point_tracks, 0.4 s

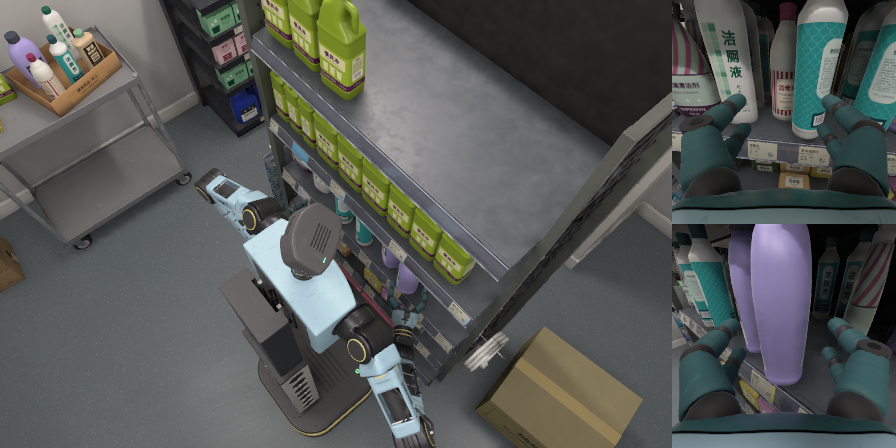R 239 216 1630, 19 -87 47, 98 15 -11, 92, tips 18 -54 131, 19 54 131, -19 54 131, -19 -54 131. L -77 -39 1788, 69 -64 33, 72 60 -35, 78, tips 19 47 131, 19 -47 132, -19 -47 131, -19 48 131. Base. Camera 1655, -3 -48 -88
0: (403.0, 323.2, 1.574)
1: (390.6, 285.5, 1.636)
2: (424.4, 291.1, 1.623)
3: (0.018, -0.054, 0.131)
4: (0.019, 0.054, 0.131)
5: (-0.019, 0.054, 0.131)
6: (-0.019, -0.054, 0.131)
10: (289.8, 233.7, 1.749)
11: (323.4, 220.3, 1.771)
12: (304.2, 204.3, 1.805)
13: (0.019, 0.047, 0.131)
14: (0.019, -0.047, 0.132)
15: (-0.019, -0.047, 0.131)
16: (-0.019, 0.048, 0.131)
base: (0.000, 0.000, 0.000)

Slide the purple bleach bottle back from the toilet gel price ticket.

0: (405.7, 301.6, 1.606)
1: (393.4, 265.6, 1.669)
2: (426.5, 270.9, 1.657)
3: (0.018, -0.053, 0.131)
5: (-0.019, 0.053, 0.131)
10: (289.8, 233.6, 1.749)
11: (323.4, 220.2, 1.771)
12: (304.2, 204.2, 1.806)
13: (0.019, 0.048, 0.131)
14: (0.019, -0.048, 0.132)
16: (-0.019, 0.047, 0.131)
